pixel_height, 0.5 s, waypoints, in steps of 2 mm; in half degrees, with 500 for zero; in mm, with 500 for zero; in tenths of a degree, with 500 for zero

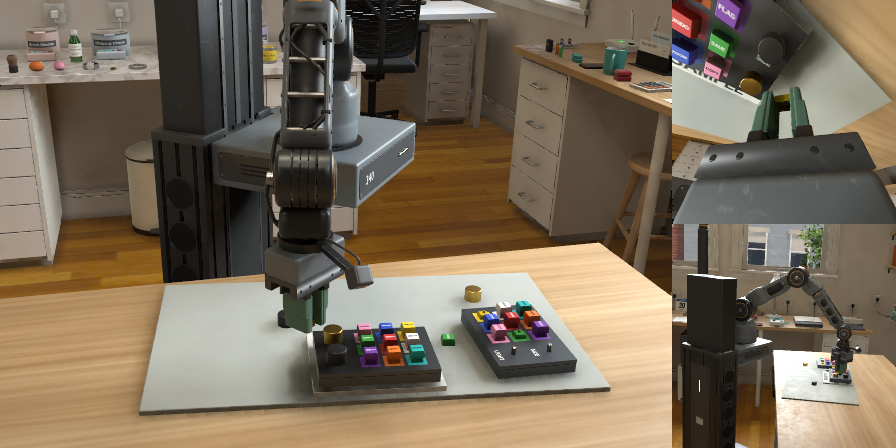R -34 504 905, 0 100 0, -62 0 -78, 17. Base. Camera 1392, 0 38 92, 100 -1 0

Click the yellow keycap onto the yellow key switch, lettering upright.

R368303444500587499483 B500500500
